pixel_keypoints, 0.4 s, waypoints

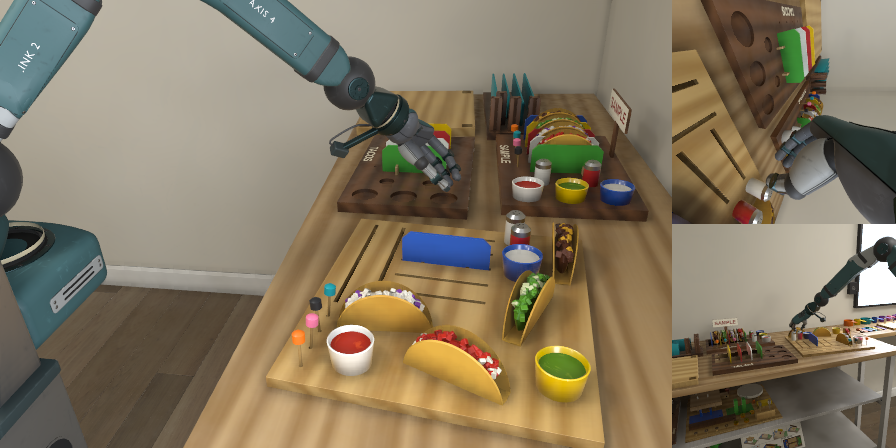R 182 -72 927, 61 79 2, 41 -34 85, 21, tips 15 28 124, 21 65 125, 4 65 125. Base. Camera 495, -6 -88 -46

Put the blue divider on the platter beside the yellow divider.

R564348501605438503611429498t500500500i500500500m500499500 B430500500
